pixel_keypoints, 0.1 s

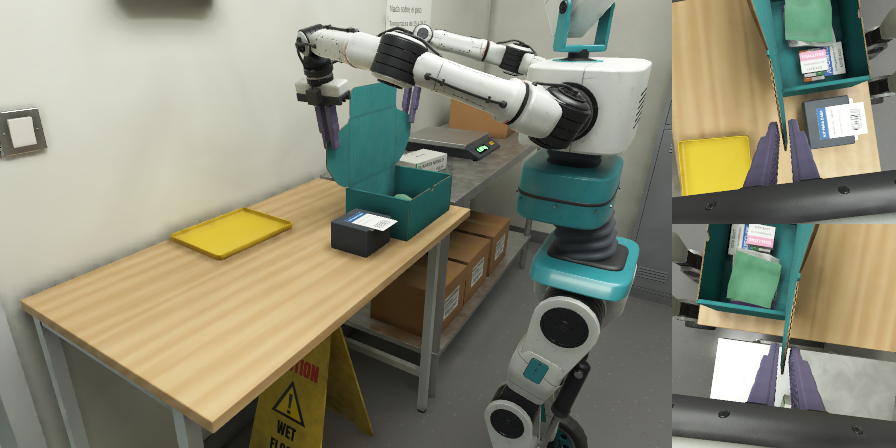R 233 -342 1554, -14 97 18, -82 -22 53, 14. L -10 -206 1230, 16 81 57, 82 22 -53, 14. Base. Camera 536, -1 -92 -38

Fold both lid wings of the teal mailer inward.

R577285500574343502567341498 L487313499499380501491378498 B500500500
